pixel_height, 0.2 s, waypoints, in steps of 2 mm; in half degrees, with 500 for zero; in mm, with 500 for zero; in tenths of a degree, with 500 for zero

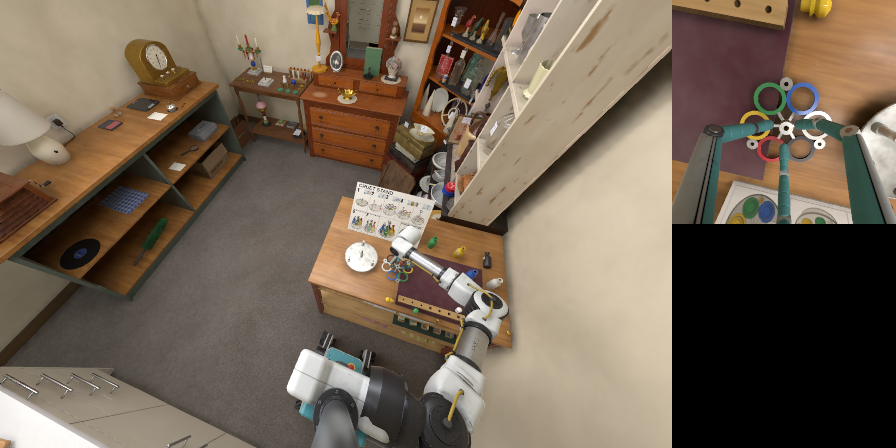R 332 1125 474, 7 100 -2, -80 7 60, 37, tips 0 -25 199, 22 12 199, -22 12 200. Base. Camera 1971, 0 84 55, 100 0 0

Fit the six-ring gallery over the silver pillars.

R397265415500500500501t500500500i500500500m500500500 B500500500
